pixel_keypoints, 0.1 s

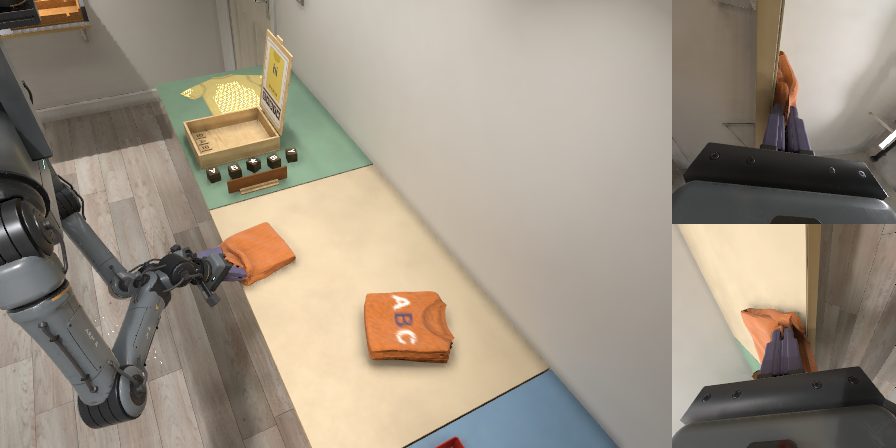R -269 141 1279, 58 14 80, -58 76 29, 3. L -350 88 1367, 94 -33 10, -13 -61 -78, 8. Base. Camera 1861, 5 -70 -71

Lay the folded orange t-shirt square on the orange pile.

R367569501403570502400575500 L342559499380538503382544498 B500500500
